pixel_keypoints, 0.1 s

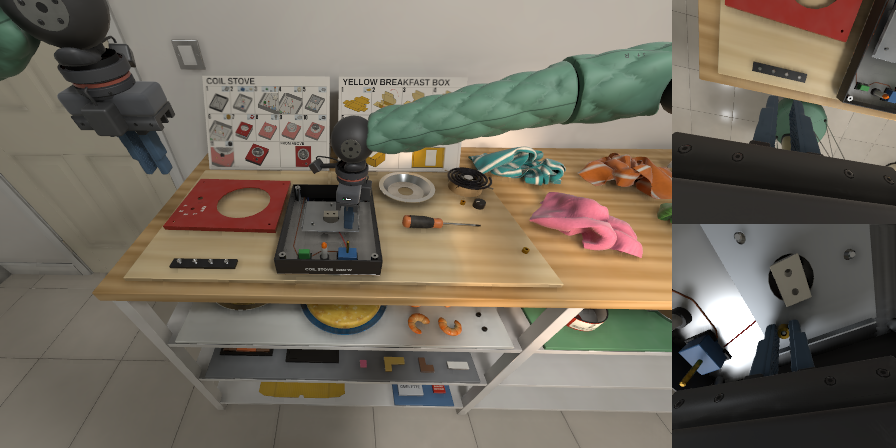R 32 -8 657, -1 75 66, 18 -65 74, 13. L -291 -96 433, 0 66 76, 100 1 -1, 15. Base. Camera 477, 0 -75 -66

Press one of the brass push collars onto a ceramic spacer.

R514438514512503519513496504 L275296503331411502310410502 B500500500
